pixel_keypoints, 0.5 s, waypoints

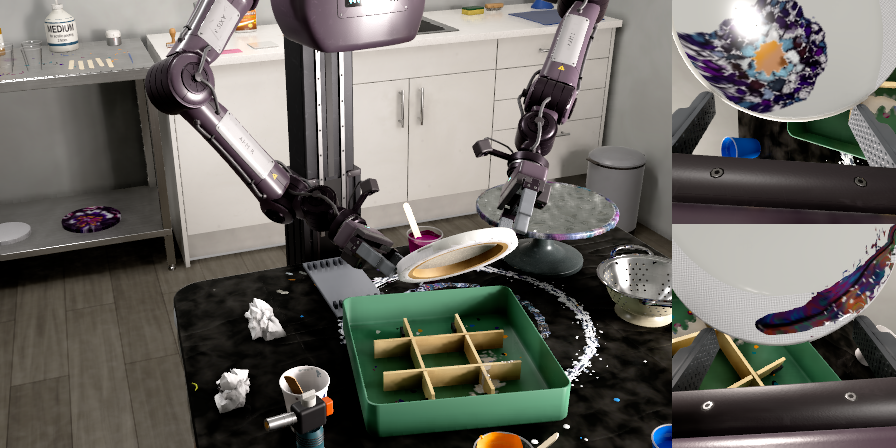R 114 83 1326, 68 53 -50, -49 -17 -85, 110. L 287 25 1303, -31 87 -38, -10 37 93, 110. Base. Camera 819, -2 -91 -41

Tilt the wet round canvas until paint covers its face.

R523514504590574502556565504 L684425493658536497674500499
